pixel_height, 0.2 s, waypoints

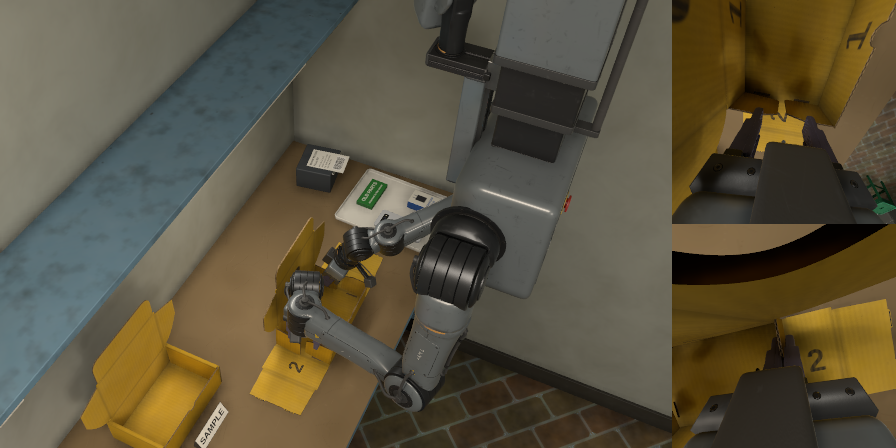R 3 1570 1219, -36 91 19, 46 0 89, 6. L -51 1517 998, -3 100 2, 91 4 -42, 58. Base. Camera 1603, 1 74 67, 100 -2 0

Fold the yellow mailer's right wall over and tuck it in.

R327279028499500498494 L302338078498499497501 B500500500
